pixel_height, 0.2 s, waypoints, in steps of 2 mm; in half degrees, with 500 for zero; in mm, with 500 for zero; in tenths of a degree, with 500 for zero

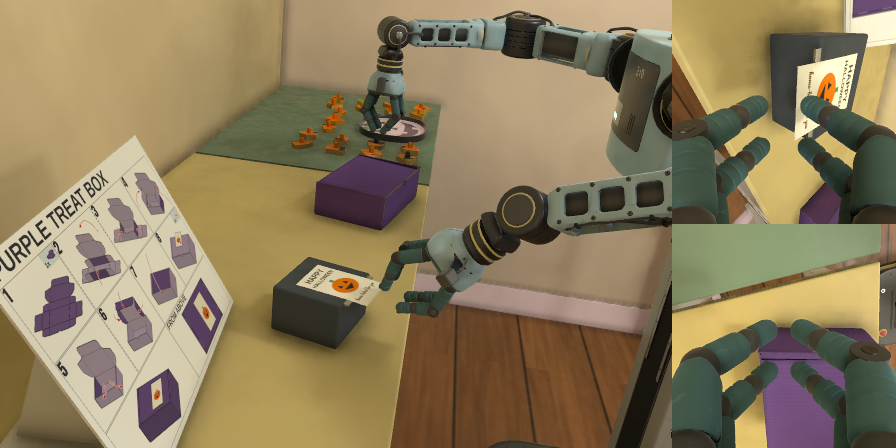R 144 413 1562, -2 100 1, 92 3 -40, 9, tips 19 -12 131, 19 13 131, -19 13 131, -19 -13 131. L 133 462 843, -65 71 29, -65 -71 29, 22, tips 19 19 131, 19 -19 131, -19 -19 131, -19 19 131. Base. Camera 1406, 3 40 92, 100 -8 0

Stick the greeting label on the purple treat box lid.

R380125496500500500499t500500500i500500500m500500500r500500500 L391291468500501500500t500500500i500500501m500500500r500500501 B500500500
